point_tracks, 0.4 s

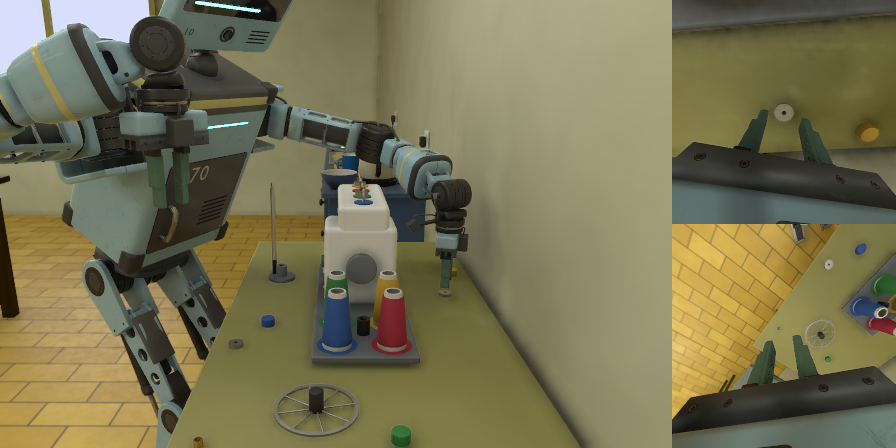R -238 -39 777, -1 96 26, 64 -20 74, 26. L 265 132 1299, 0 96 27, 29 -26 92, 44. Base. Camera 517, 0 -96 -27
0: (163.5, 111.2, 0.746)
1: (155.8, 198.8, 0.760)
2: (183.4, 193.6, 0.794)
10: (448.0, 230.0, 1.267)
11: (446.4, 273.4, 1.329)
12: (443.7, 282.6, 1.270)
base: (0.000, 0.000, 0.000)

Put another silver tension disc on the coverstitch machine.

0: (163.7, 111.2, 0.746)
1: (155.9, 198.8, 0.760)
2: (183.6, 193.7, 0.794)
10: (447.4, 241.2, 1.275)
11: (445.9, 283.7, 1.337)
12: (443.1, 293.5, 1.278)
